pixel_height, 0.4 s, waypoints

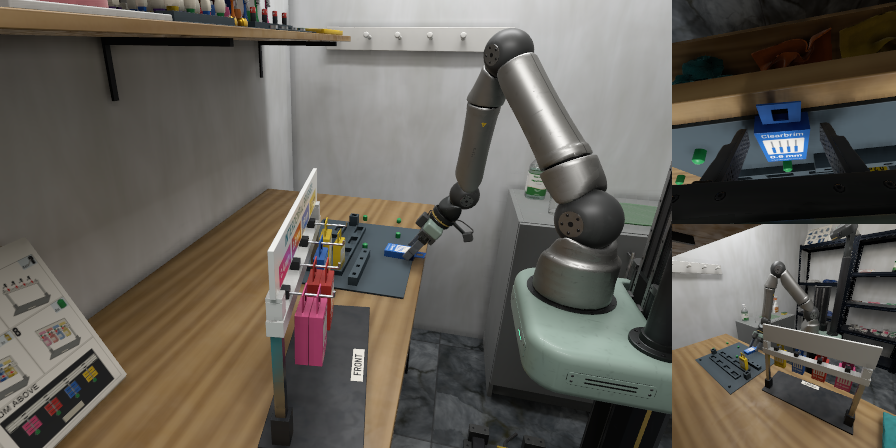R 221 545 1133, -54 82 19, -34 0 -94, 73. Base. Camera 573, 0 38 92, 100 -1 0

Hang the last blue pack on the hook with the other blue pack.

R408250022500500500476 B500500500
